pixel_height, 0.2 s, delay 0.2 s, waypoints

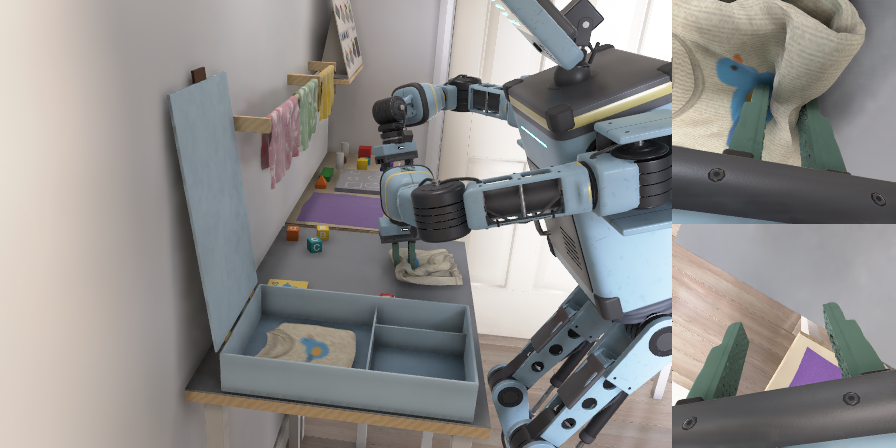R 194 508 1506, 19 94 -28, -84 1 -55, 59. L 188 630 1294, 11 99 9, -99 11 -5, 23. Base. Camera 648, 1 38 92, 100 -4 0

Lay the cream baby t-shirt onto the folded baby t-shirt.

R400187139 L405262018500501501492 B500499500
